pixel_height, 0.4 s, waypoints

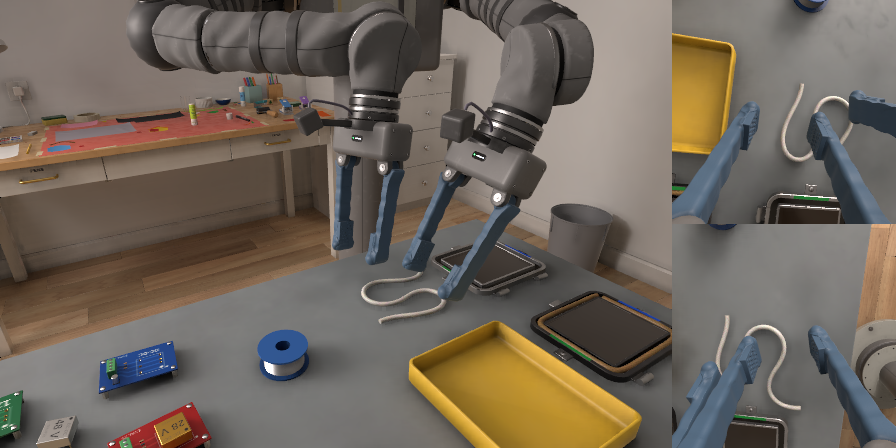R 24 269 517, -12 98 -19, -65 7 76, 50. L 108 268 440, -43 89 -16, -47 -7 88, 50. Camera 335, -1 42 91, 100 3 0

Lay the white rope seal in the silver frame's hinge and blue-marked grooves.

R364279013501498501472 L427304014499506500468
